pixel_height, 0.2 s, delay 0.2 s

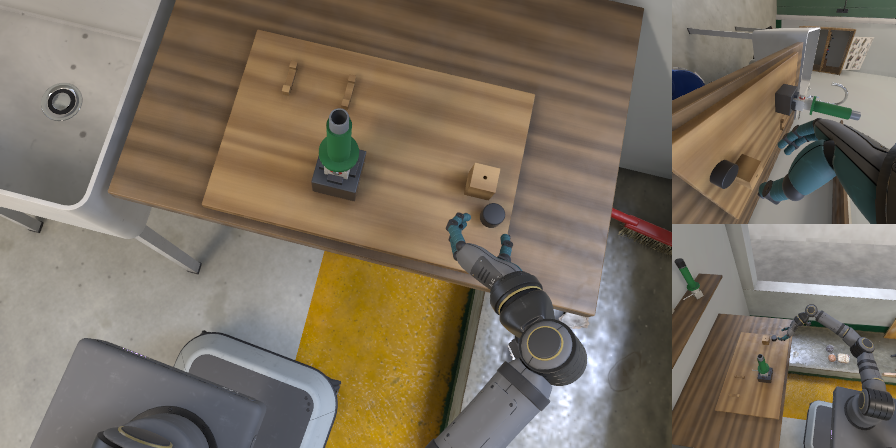R 209 850 190, 32 62 72, -91 -1 41, 49, tips 12 9 105, 20 70 106, 6 70 105. Base. Camera 961, 0 97 23, 100 0 0

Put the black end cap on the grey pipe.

R492229094499499499501t500500500i500500500m500499500 B500500500
